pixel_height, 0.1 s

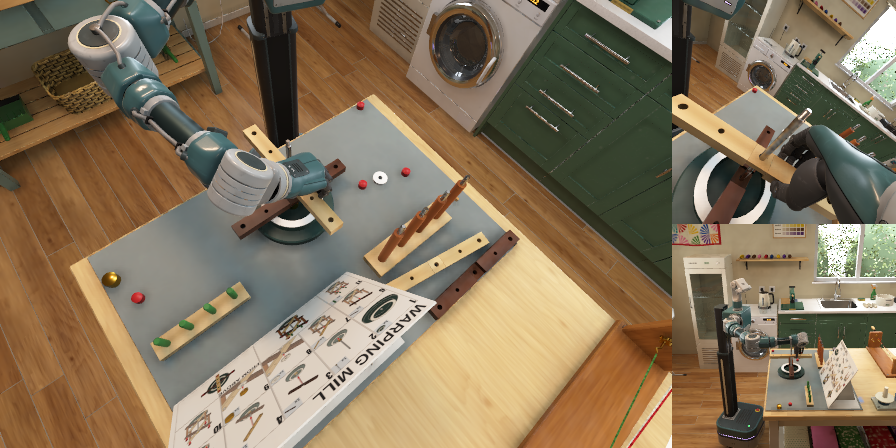R -21 573 341, 4 99 13, 75 -12 65, 27, tips 15 26 124, 22 67 125, 4 68 125, -13 68 121, -28 63 109. Base. Camera 726, 8 91 41, 100 -9 0

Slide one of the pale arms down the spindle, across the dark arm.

R300195117501499500485t501524492i499486496m500494498r500497499l500500500 B500500500
